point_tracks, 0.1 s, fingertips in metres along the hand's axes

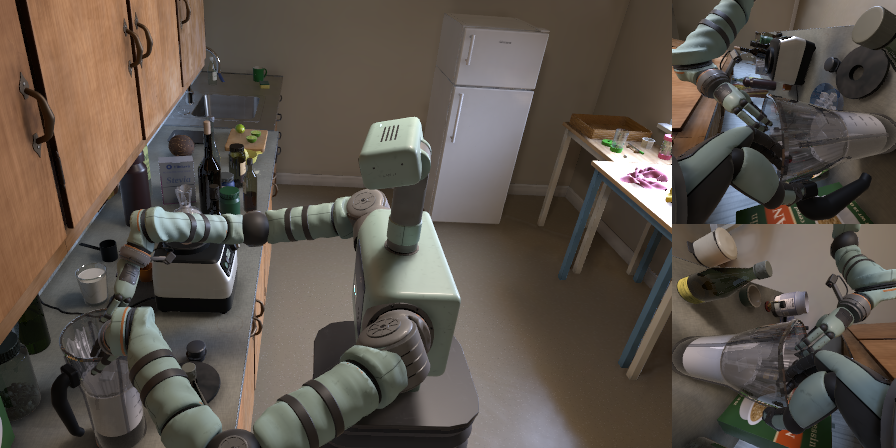R -480 188 1099, -62 73 28, 22 50 -84, 28, tips 13 19 104, 17 59 105, 3 60 105. L -449 259 980, -62 73 28, 22 51 -84, 28, tips 13 -19 104, 18 -60 105, 3 -60 105. Base. Camera 1036, 7 -86 -50
0: (137.1, 271.5, 1.065)
1: (109.7, 304.5, 1.119)
2: (106.3, 319.2, 1.079)
3 thumb: (0.013, 0.019, 0.104)
4 index: (0.017, 0.059, 0.105)
5 middle: (0.003, 0.060, 0.105)
10: (128.9, 317.2, 0.947)
11: (94.7, 370.1, 0.960)
12: (98.8, 351.6, 1.001)
13 thumb: (0.013, -0.019, 0.104)
14 index: (0.018, -0.060, 0.105)
15 middle: (0.003, -0.060, 0.105)
base: (0.000, 0.000, 0.000)

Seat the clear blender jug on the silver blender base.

0: (137.6, 274.1, 1.068)
1: (110.2, 306.9, 1.122)
2: (106.9, 321.6, 1.082)
4 index: (0.018, 0.059, 0.105)
10: (129.6, 319.8, 0.950)
11: (95.3, 372.5, 0.964)
12: (99.5, 353.9, 1.004)
13 thumb: (0.013, -0.019, 0.105)
15 middle: (0.003, -0.059, 0.105)
